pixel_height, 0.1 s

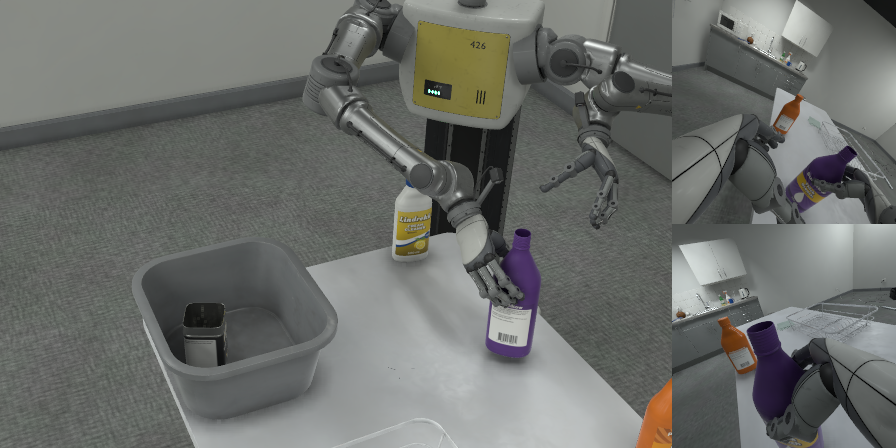R 352 1026 1357, 72 66 -24, -32 0 -95, 62, tips 12 11 134, 24 89 136, 7 90 135, -11 89 131. L 467 940 1510, -70 49 -52, -64 -9 76, 104, tips 9 10 133, 25 -112 135, 6 -113 135, -11 -113 131. Camera 1200, 1 55 83, 100 -2 0

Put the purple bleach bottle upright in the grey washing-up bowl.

R519267207500500500485t502534494i499484498m500487498r500496499 L569199261500500500500
